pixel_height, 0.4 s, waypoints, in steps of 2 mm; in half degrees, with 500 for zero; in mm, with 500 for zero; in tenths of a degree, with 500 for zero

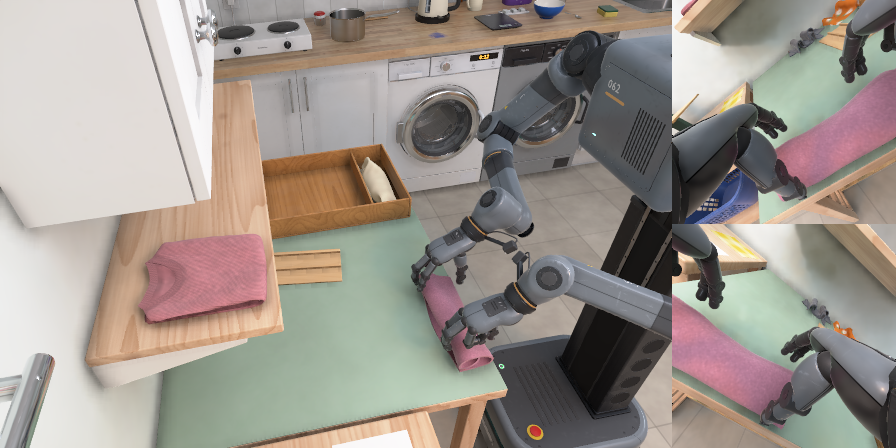R 207 826 765, -10 99 -6, -98 -11 -18, 85, tips 17 -4 124, 28 98 125, 6 97 125, -13 40 67. L 242 826 603, -10 99 2, 98 10 19, 83, tips 17 3 124, 28 -96 125, 6 -96 125, -13 -40 67. Base. Camera 1699, -3 64 77, 100 5 0

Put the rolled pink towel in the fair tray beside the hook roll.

R438285427501500494503t500499500i500501500m500503500r500500499 L467342427501500494501t500500500i500500500m500499500r500500499 B500500500
